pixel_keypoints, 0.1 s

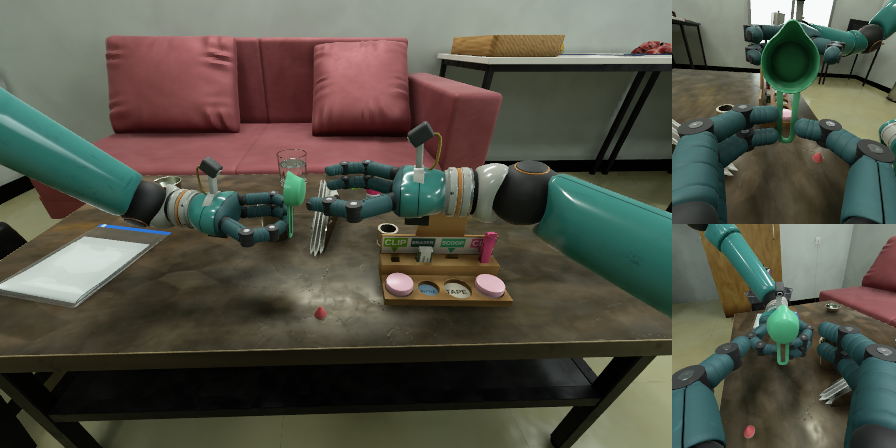R -9 -46 395, -97 -5 25, 24 -51 82, 67, tips 0 -43 146, 12 41 147, -12 42 147. L -69 -4 436, 99 12 -8, -13 48 -87, 13, tips 0 18 130, 12 -12 132, -12 -12 132. Base. Head 14 32. Camera 340, 0 -85 -52

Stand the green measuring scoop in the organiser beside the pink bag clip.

R576438528480464511492428503t500505500i500497500m500496500 L378481500452500513455490487t500496498i500502499m500504498 B500500500
